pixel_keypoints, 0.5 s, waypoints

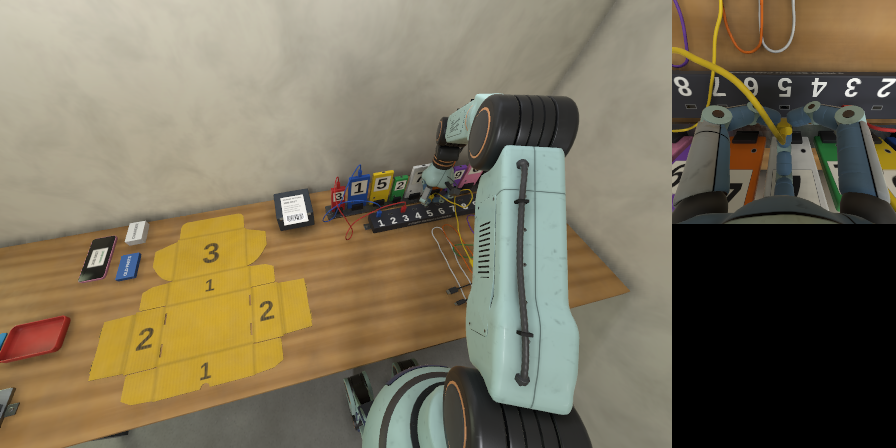R 317 -77 866, 2 66 75, -96 -19 20, 9, tips 0 -13 131, 11 6 131, -10 6 132. Base. Camera 1509, 0 -58 -82

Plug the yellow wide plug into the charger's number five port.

R601427509594470509589468507t500504498i494498497m509495492 B500500500
